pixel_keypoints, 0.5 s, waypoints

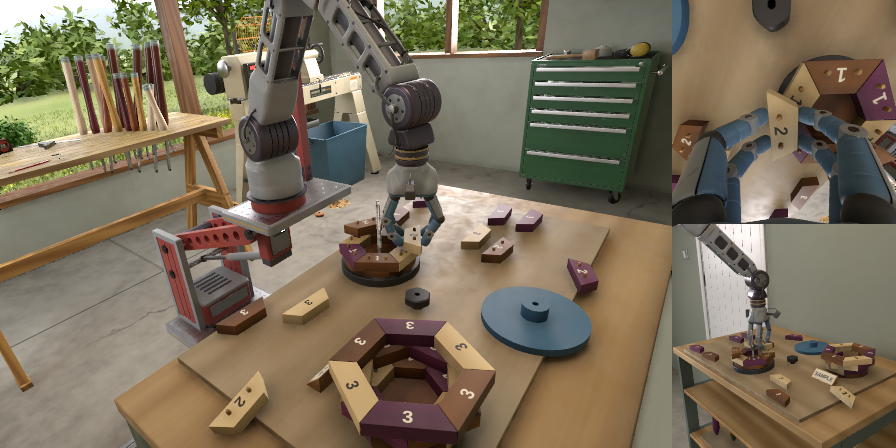R 150 21 824, 9 89 44, -98 0 19, 29, tips 18 -23 146, 18 22 146, -18 22 146, -18 -23 146. Base. Camera 472, -8 -90 -43

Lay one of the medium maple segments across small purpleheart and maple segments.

R576419491593506490559505494t500491500i500509500m500509500r500491500 B500500500
